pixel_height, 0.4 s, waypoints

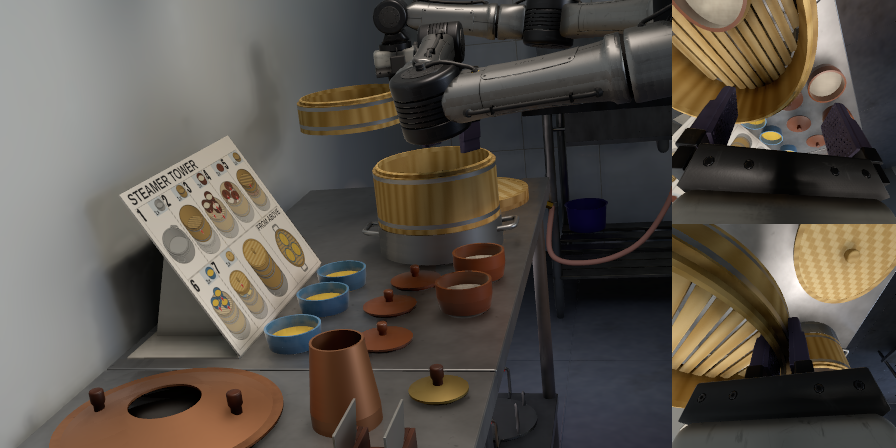R 102 304 2026, 0 100 0, 100 0 -1, 13. L 161 337 1647, -1 100 0, 56 1 -83, 94. Base. Camera 557, -3 27 96, 99 13 0

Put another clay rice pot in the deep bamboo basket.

R400096255500500501487 L450166202500517500500 B500500500
